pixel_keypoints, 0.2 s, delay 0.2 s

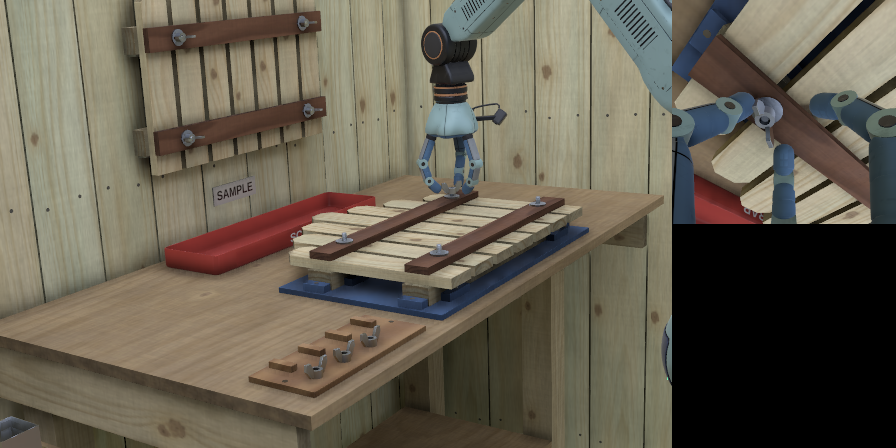R 213 -73 1803, 6 97 24, -36 24 -90, 47, tips 0 -33 147, 27 15 147, -27 15 146. Base. Camera 467, -6 -97 -24

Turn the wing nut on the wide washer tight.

R606345483613439482604451484t500503499i500500500m500500500
